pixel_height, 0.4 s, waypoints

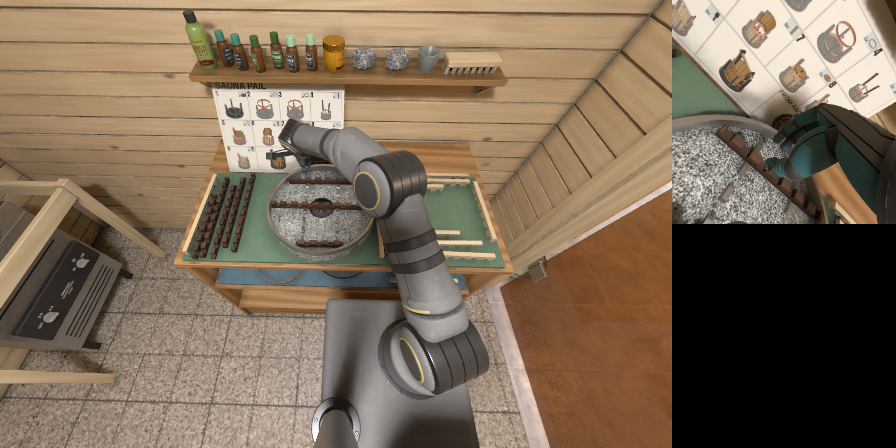R -94 598 579, 5 100 -8, 4 8 100, 19, tips 13 24 104, 20 55 105, 5 55 105. Base. Head 2 58. Camera 718, 0 85 53, 100 0 0

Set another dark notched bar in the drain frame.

R305166121500500500501t500500500i500500500m500500500 B500507500
